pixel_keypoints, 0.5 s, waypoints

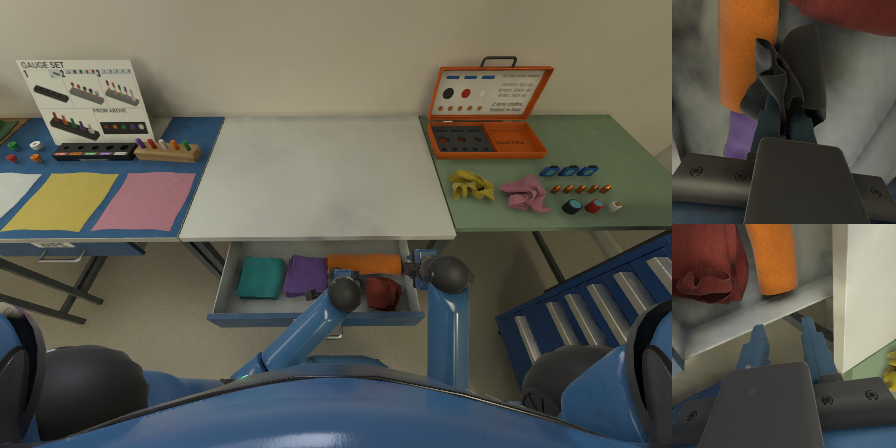R 217 119 714, 0 9 100, 0 -100 9, 36. L 20 185 790, 0 12 99, 0 99 -12, 13. Base. Head 0 56. Camera 1499, 0 -56 -83

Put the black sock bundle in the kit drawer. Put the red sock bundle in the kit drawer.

L506591520505601510505589514 B500500500 E500500
